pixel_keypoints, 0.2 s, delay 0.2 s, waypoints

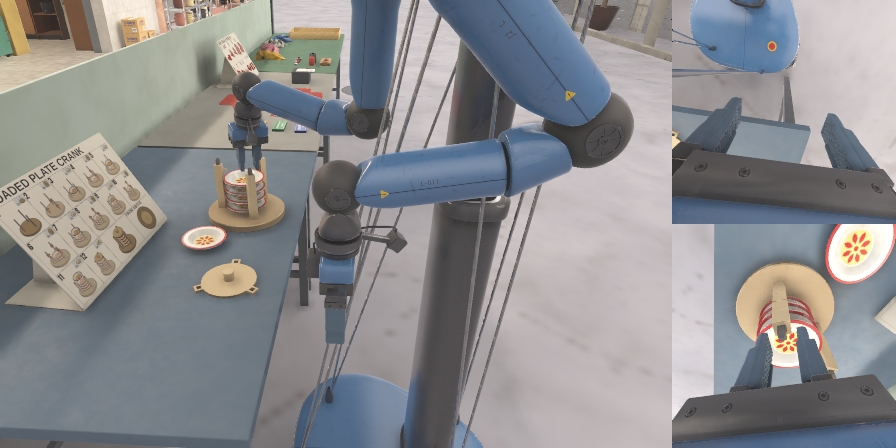R -241 -165 1253, -11 75 65, -90 21 -39, 31. L 2 143 733, -1 87 50, -6 50 -86, 94. Base. Camera 681, 1 -87 -50

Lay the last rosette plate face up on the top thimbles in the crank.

R406345474403411464373398437 L501538500498668500502598500 B500500500
